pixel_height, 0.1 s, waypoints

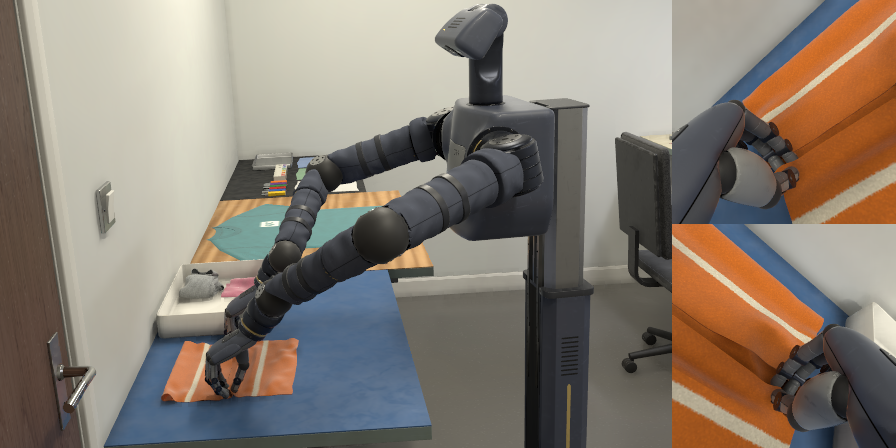R -248 734 1715, 0 100 0, -100 0 -2, 0, tips 15 42 122, 21 56 125, 4 55 124, -12 54 122, -27 56 109. L -254 734 1497, -1 100 0, 100 1 -4, 0, tips 16 -40 123, 21 -55 125, 4 -56 124, -13 -52 121, -27 -54 109. Base. Camera 748, -1 26 97, 100 6 0

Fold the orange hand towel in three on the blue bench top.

R244344011500499500500t502511496i500492497m500499500r500498500l500499500 L230389010500501500499t501487495i499508498m500503499r500500500l500500500 B500500500
